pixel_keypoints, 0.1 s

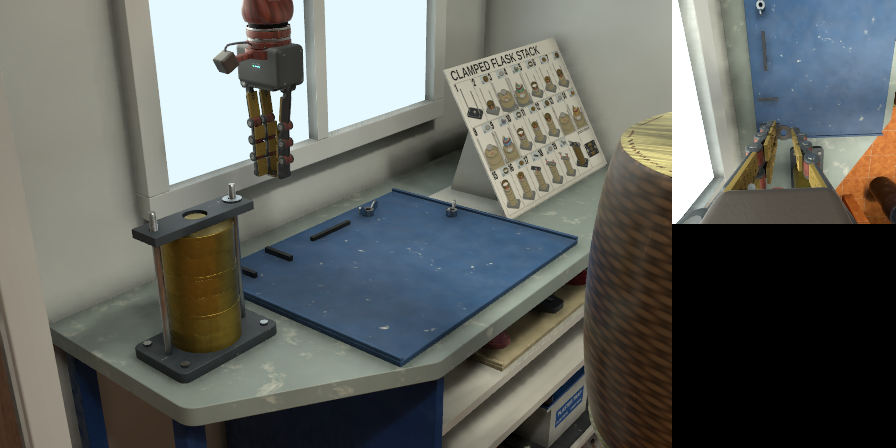R -92 -93 1202, 2 92 40, 75 25 -62, 23. Base. Camera 568, -3 -92 -38

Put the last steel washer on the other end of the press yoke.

R417273460417394455426397466 B500500500
